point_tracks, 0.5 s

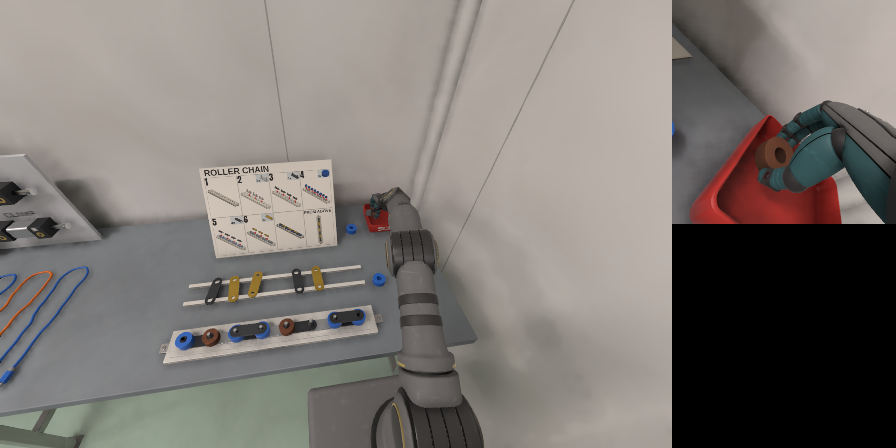R 150 -49 960, -3 57 82, -14 -81 57, 33, tips 13 15 105, 18 61 105, 4 61 105. Base. Head -8 43. Camera 670, 0 -73 -68
0: (379.3, 189.2, 0.862)
1: (375.2, 215.8, 0.945)
2: (372.2, 205.2, 0.975)
3: (0.013, 0.015, 0.105)
4: (0.018, 0.061, 0.105)
5: (0.004, 0.061, 0.105)
base: (0.000, 0.000, 0.000)
head: (-0.138, 0.752)

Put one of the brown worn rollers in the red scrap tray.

0: (378.4, 195.0, 0.879)
1: (374.1, 219.1, 0.967)
2: (372.0, 211.5, 0.988)
3: (0.013, 0.030, 0.102)
4: (0.018, 0.051, 0.103)
5: (0.004, 0.055, 0.104)
